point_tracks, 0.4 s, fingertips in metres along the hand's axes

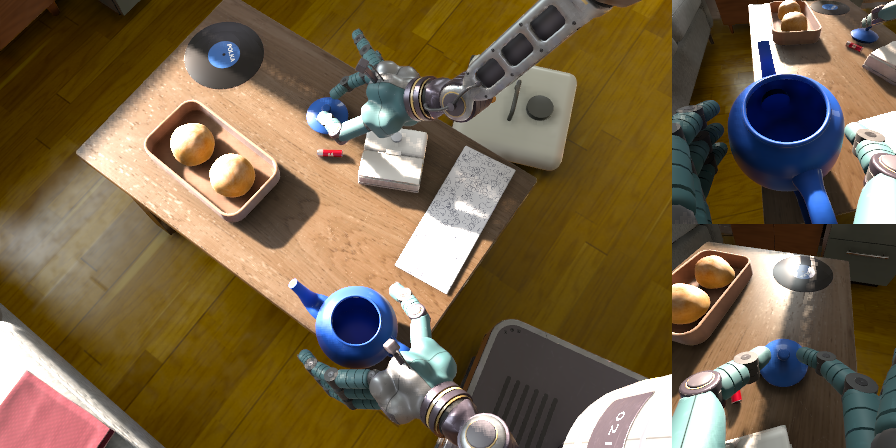R -5 -264 1358, -69 -9 71, 40 -87 28, 38, tips 0 -35 232, 37 163 208, 0 32 234, -37 163 208. L 45 208 1179, -53 -36 77, 74 -65 20, 189, tips 0 110 232, 37 -107 234, 0 -107 234, -37 -107 234. Camera 1727, -5 -35 -93
0: (372.8, 101.3, 1.272)
1: (327.5, 114.8, 1.349)
2: (338.2, 93.4, 1.366)
3 thumb: (0.000, -0.035, 0.232)
4 index: (0.037, 0.163, 0.208)
5 middle: (0.000, 0.032, 0.234)
6 ring: (-0.037, 0.163, 0.208)
10: (395.8, 364.2, 1.087)
11: (397.0, 294.4, 1.200)
12: (317.9, 368.5, 1.158)
13 thumb: (0.000, 0.110, 0.232)
14 index: (0.037, -0.107, 0.234)
15 middle: (0.000, -0.107, 0.234)
16 ring: (-0.037, -0.107, 0.234)

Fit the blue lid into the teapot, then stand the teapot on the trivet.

0: (369.8, 103.1, 1.284)
1: (325.2, 116.4, 1.362)
2: (335.7, 95.1, 1.378)
4 index: (0.037, 0.164, 0.207)
5 middle: (0.000, 0.032, 0.235)
6 ring: (-0.037, 0.164, 0.207)
10: (395.8, 364.2, 1.087)
11: (394.6, 296.6, 1.199)
12: (320.4, 366.1, 1.159)
13 thumb: (0.000, 0.104, 0.232)
14 index: (0.037, -0.100, 0.234)
15 middle: (0.000, -0.100, 0.234)
16 ring: (-0.037, -0.100, 0.234)
